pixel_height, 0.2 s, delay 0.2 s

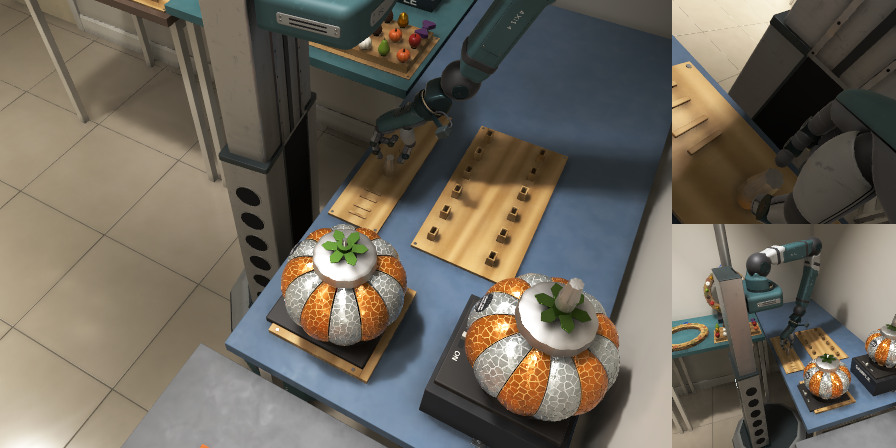R 117 926 894, -3 100 -9, -96 0 29, 17, tips 15 24 124, 15 70 125, 7 44 74. Base. Camera 978, 0 79 61, 100 0 0

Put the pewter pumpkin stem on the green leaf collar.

R389159039500500500502t500498501i500501501m500500501
